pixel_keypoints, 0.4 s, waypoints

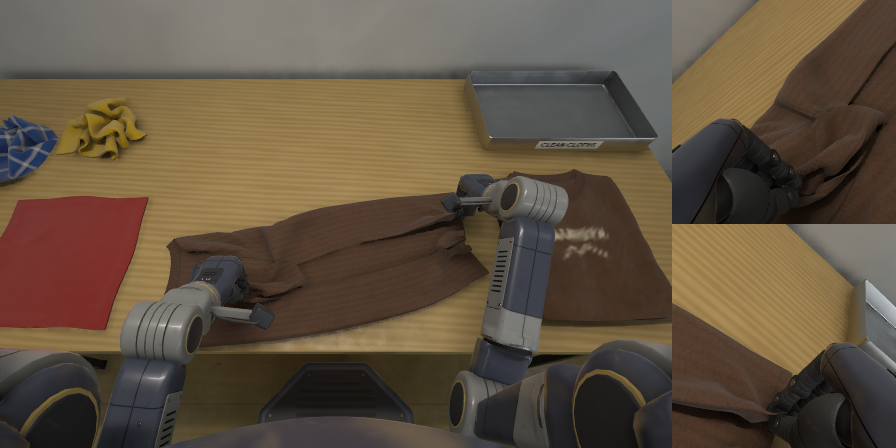R 268 -26 714, 0 50 87, 0 -87 50, 0, tips 15 41 125, 21 52 126, 3 49 125, -13 47 122, -27 49 110. L -180 128 613, 0 50 87, -1 87 -50, 0, tips 15 -44 124, 23 -55 127, 5 -40 122, -12 -47 121, -28 -49 110. Base. Head 0 60. Camera 1449, 0 -50 -87

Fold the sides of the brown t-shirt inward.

R644421492624480493622468493t506539478i497475488m502489494r500501500l500500500 L377537468t506462477i496528487m500505496r500500500l500499500 B500500500 E500500
